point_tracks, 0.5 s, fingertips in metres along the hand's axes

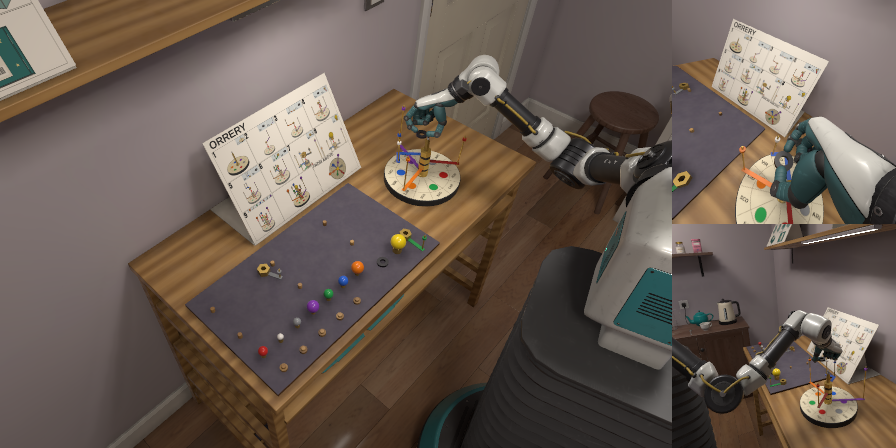R 227 -235 1431, -18 86 47, -88 -36 32, 12, tips 17 27 107, 18 65 108, 7 44 67, -10 42 59, -22 40 54. Base. Camera 1902, 0 -67 -75
0: (432.3, 90.5, 1.375)
1: (425.9, 136.5, 1.426)
2: (414.5, 132.7, 1.437)
3 thumb: (0.017, 0.027, 0.107)
4 index: (0.018, 0.065, 0.108)
5 middle: (0.007, 0.044, 0.067)
6 ring: (-0.010, 0.042, 0.059)
7 little: (-0.022, 0.040, 0.054)
base: (0.000, 0.000, 0.000)

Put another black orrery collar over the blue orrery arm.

0: (440.1, 82.9, 1.396)
1: (433.1, 128.3, 1.448)
2: (423.1, 125.1, 1.457)
3 thumb: (0.017, 0.030, 0.105)
4 index: (0.018, 0.061, 0.107)
7 little: (-0.022, 0.040, 0.053)
base: (0.000, 0.000, -0.001)
